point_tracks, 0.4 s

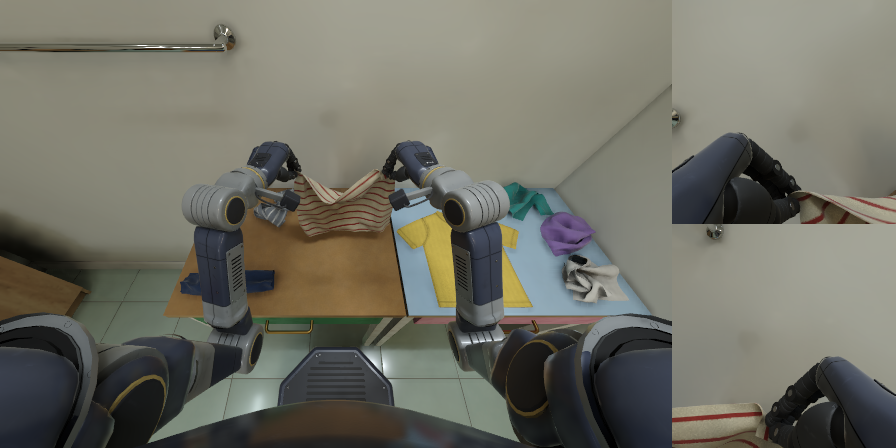R 128 -129 538, -23 4 97, -16 -99 0, 0, tips 15 40 125, 24 46 124, 6 51 127, -10 43 56, -22 42 51. L -102 -127 538, 23 4 97, -15 99 0, 0, tips 17 -41 125, 24 -50 126, 6 -44 124, -10 -43 56, -22 -42 51. Base. Head 0 54. Camera 1447, 0 -58 -82
0: (418.0, 152.2, 0.422)
1: (389.0, 173.6, 0.538)
2: (387.7, 165.4, 0.539)
3: (0.015, 0.040, 0.125)
4: (0.024, 0.046, 0.124)
5: (0.006, 0.051, 0.127)
6: (-0.010, 0.043, 0.056)
7: (-0.022, 0.042, 0.051)
10: (266.1, 152.9, 0.421)
11: (292.0, 174.1, 0.538)
12: (293.2, 165.9, 0.538)
13: (0.017, -0.041, 0.125)
14: (0.024, -0.050, 0.126)
15: (0.006, -0.044, 0.124)
16: (-0.010, -0.043, 0.056)
17: (-0.022, -0.042, 0.051)
base: (0.000, 0.000, 0.000)
head: (0.002, 0.951)

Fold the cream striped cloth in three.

0: (418.9, 151.3, 0.422)
1: (390.0, 172.8, 0.539)
2: (388.8, 164.6, 0.539)
3: (0.016, 0.050, 0.122)
4: (0.023, 0.043, 0.124)
5: (0.005, 0.045, 0.123)
6: (-0.011, 0.043, 0.056)
10: (263.6, 151.9, 0.421)
11: (289.8, 173.3, 0.538)
12: (291.0, 165.1, 0.538)
13: (0.016, -0.053, 0.120)
14: (0.022, -0.043, 0.124)
15: (0.006, -0.042, 0.123)
16: (-0.011, -0.043, 0.056)
17: (-0.021, -0.041, 0.051)
head: (-0.001, 0.951)
